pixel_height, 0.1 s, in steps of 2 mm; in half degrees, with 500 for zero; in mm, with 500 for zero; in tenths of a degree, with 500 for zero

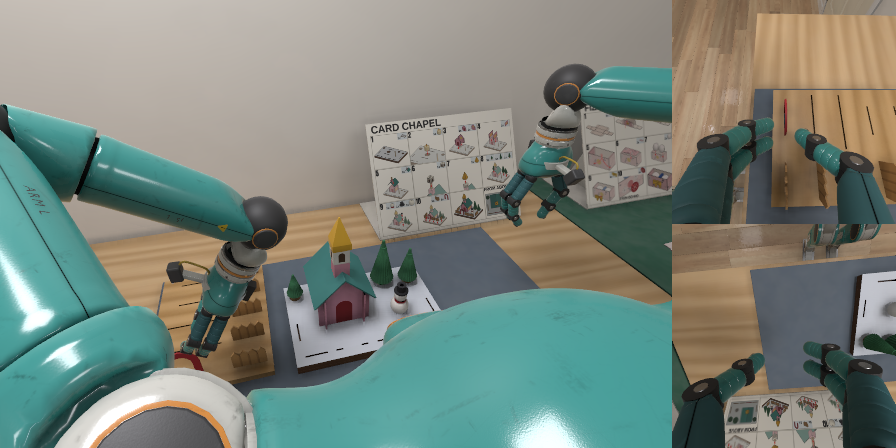R 361 407 597, 0 100 0, -98 0 -20, 42, tips 0 -30 145, 12 29 147, -12 29 147. L -234 479 381, -54 83 -11, -18 1 98, 22, tips 0 20 146, 12 -19 147, -12 -19 147. Base. Camera 1429, -1 58 82, 100 3 0

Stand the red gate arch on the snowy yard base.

R528212511500500500501t500500500i500500500m500500500 L184338471500495503500t500500500i500500500m500500500
